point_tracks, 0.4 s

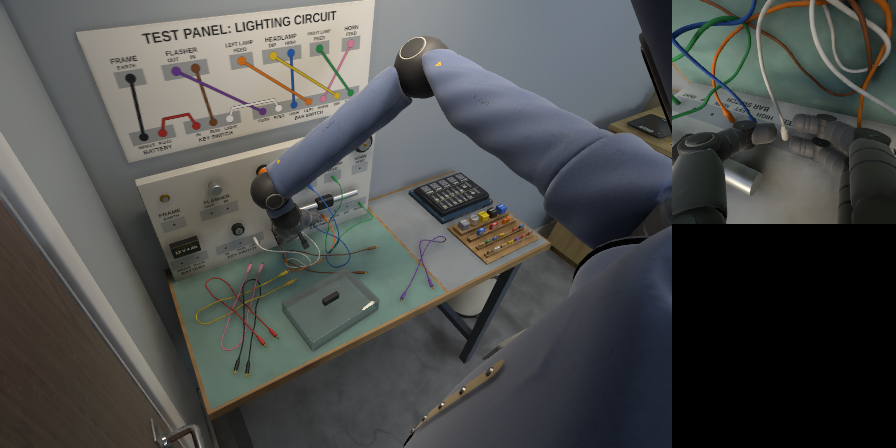R -118 14 1221, 3 14 99, -89 45 -3, 15, tips 0 -20 159, 15 19 160, -15 18 160. Base. Camera 912, 3 -74 -68
0: (292.8, 222.3, 1.102)
1: (303.0, 225.0, 1.222)
2: (293.2, 229.9, 1.220)
3: (0.000, -0.020, 0.159)
4: (0.015, 0.019, 0.160)
5: (-0.015, 0.018, 0.160)
base: (0.000, 0.000, 0.000)

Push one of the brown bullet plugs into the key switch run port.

0: (293.3, 218.6, 1.059)
1: (304.9, 223.9, 1.177)
2: (294.9, 229.3, 1.176)
4: (0.015, 0.018, 0.160)
